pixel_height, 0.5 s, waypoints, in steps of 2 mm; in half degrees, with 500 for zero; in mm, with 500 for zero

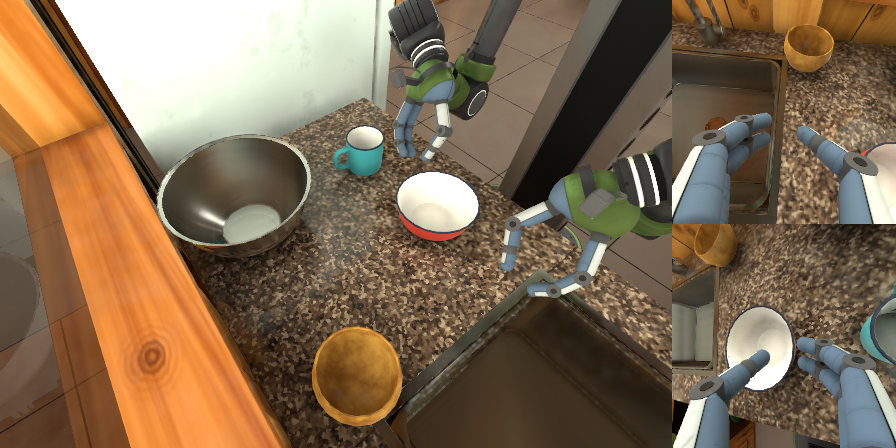R 132 431 490, -17 81 -57, -57 39 72, 30, tips 0 -24 145, 12 22 147, -12 22 147. L 232 411 221, -54 74 -40, -59 0 81, 28, tips 0 23 145, 12 -22 146, -12 -22 146. Camera 1374, -3 80 60, 100 4 0

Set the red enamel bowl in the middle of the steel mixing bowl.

R410181441500500500501t500500501i500501500m500501500 L524272482500500500501t500500500i500500500m500500500
